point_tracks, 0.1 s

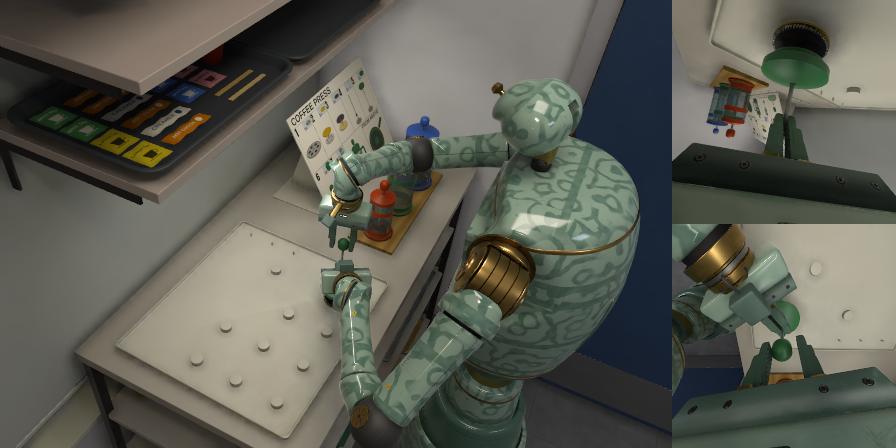R 14 46 1405, -7 74 67, -97 -21 13, 34. L 12 106 1464, -11 -23 97, -99 1 -11, 5. Base. Camera 1165, 6 -75 -66
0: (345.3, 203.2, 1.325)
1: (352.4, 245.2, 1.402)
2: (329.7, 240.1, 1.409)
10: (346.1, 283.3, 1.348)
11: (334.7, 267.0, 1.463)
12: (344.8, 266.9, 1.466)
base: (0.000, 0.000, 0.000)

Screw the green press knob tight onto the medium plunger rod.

0: (345.0, 203.4, 1.325)
1: (349.9, 244.8, 1.403)
2: (331.6, 240.7, 1.408)
10: (346.1, 283.5, 1.349)
11: (335.3, 267.0, 1.463)
12: (344.1, 266.9, 1.466)
